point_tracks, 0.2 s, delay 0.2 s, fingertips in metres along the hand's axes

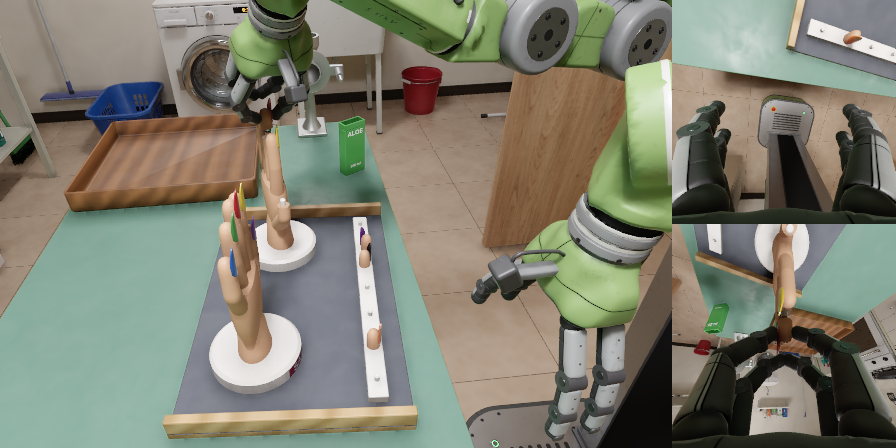R -99 -164 643, -23 37 90, -90 28 -35, 12, tips 19 -13 147, 18 15 146, -18 6 146, -18 -5 146. L 191 123 465, -11 75 66, -22 -66 72, 126, tips 18 74 147, 18 -74 147, -18 -74 147, -18 74 147. Base. Camera 1366, -3 -81 -59
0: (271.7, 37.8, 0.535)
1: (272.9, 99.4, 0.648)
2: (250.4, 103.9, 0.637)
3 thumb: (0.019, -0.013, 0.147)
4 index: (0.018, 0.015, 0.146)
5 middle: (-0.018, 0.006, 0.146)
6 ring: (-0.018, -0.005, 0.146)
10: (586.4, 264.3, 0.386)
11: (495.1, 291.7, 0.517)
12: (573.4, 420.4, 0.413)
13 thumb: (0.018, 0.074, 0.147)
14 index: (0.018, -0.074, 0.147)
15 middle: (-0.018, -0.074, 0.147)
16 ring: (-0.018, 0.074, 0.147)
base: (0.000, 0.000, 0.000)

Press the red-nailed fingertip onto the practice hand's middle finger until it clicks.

0: (272.6, 44.7, 0.540)
1: (269.5, 105.5, 0.651)
2: (255.6, 108.3, 0.644)
3 thumb: (0.019, -0.001, 0.142)
4 index: (0.016, -0.002, 0.139)
5 middle: (-0.018, -0.009, 0.139)
6 ring: (-0.018, 0.009, 0.139)
10: (586.5, 264.4, 0.386)
11: (495.2, 291.8, 0.517)
12: (573.5, 420.5, 0.412)
